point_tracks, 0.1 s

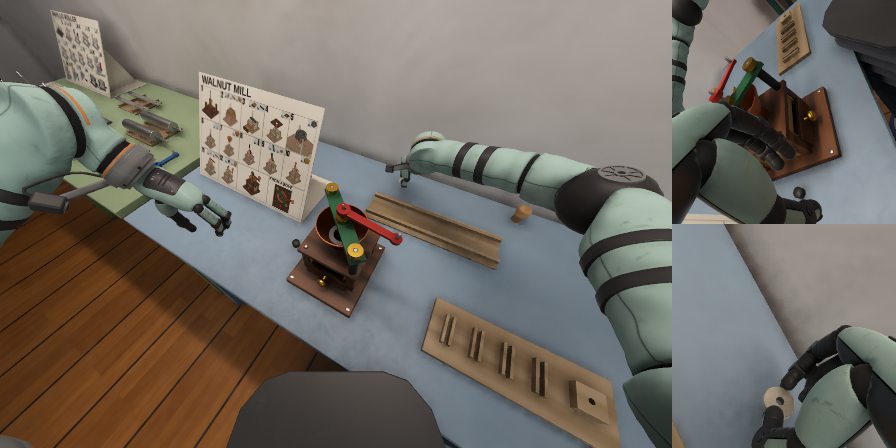R 209 -136 706, 1 59 81, 12 -80 58, 9, tips 15 23 90, 15 54 91, 5 37 58. L -225 7 386, 0 60 80, -100 -7 5, 37, tips 13 -14 104, 18 -64 105, 4 -64 105. Base. Head 0 43. Camera 515, 0 -60 -80
0: (411.2, 147.1, 0.609)
1: (401.5, 183.2, 0.697)
2: (401.0, 176.7, 0.714)
3: (0.015, 0.023, 0.090)
4: (0.015, 0.054, 0.091)
5: (0.005, 0.037, 0.058)
10: (160.9, 173.2, 0.289)
11: (188.4, 225.9, 0.387)
12: (220.6, 228.3, 0.384)
13: (0.013, -0.014, 0.104)
14: (0.018, -0.064, 0.105)
15: (0.004, -0.064, 0.105)
base: (0.000, 0.000, 0.000)
head: (0.000, 0.749)

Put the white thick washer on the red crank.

0: (407.0, 145.5, 0.565)
1: (397.3, 184.2, 0.654)
2: (396.7, 177.5, 0.670)
3: (0.014, 0.023, 0.090)
4: (0.015, 0.051, 0.091)
10: (160.6, 173.4, 0.289)
11: (188.2, 226.2, 0.387)
12: (220.3, 228.6, 0.384)
14: (0.018, -0.065, 0.105)
15: (0.003, -0.065, 0.105)
